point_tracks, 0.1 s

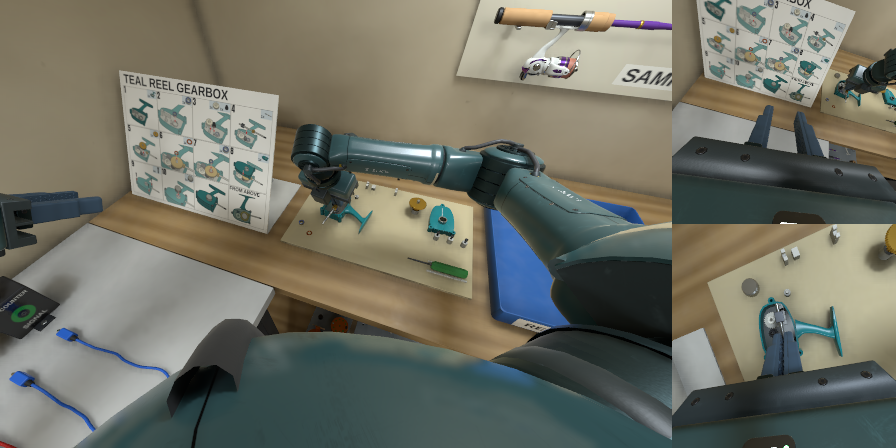R 4 -57 609, 21 32 93, 88 36 -32, 3. L -340 -28 335, 22 -22 95, 96 20 -18, 30. Base. Head -20 49. Camera 474, 0 -66 -75
0: (324.5, 174.4, 0.498)
1: (332.6, 197.5, 0.613)
2: (341.1, 200.7, 0.606)
10: (-87.5, 220.1, 0.220)
11: (91.8, 205.0, 0.330)
12: (61.8, 198.0, 0.339)
base: (0.000, 0.000, 0.000)
head: (-0.354, 0.848)

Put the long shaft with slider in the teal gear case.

0: (325.9, 176.3, 0.502)
1: (334.1, 199.1, 0.616)
2: (341.4, 202.0, 0.610)
10: (-87.4, 220.1, 0.220)
11: (91.9, 205.0, 0.330)
12: (61.9, 198.0, 0.339)
